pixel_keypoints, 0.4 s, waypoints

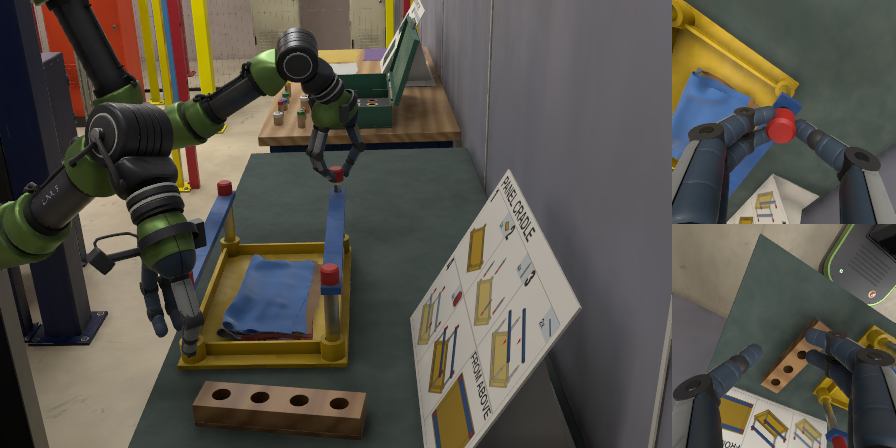R -185 127 901, 5 91 40, -54 -32 78, 41, tips 0 -30 145, 12 29 147, -12 29 146. L 2 -101 1445, 3 92 38, 89 -20 41, 16, tips 0 16 144, 12 -16 145, -12 -17 146. Base. Camera 668, -4 -91 -40

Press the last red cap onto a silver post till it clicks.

R330523500353676502334645498t500500500i500500500m500500500 L499330504505422500496424504t500480492i500518493m500518493 B499501500
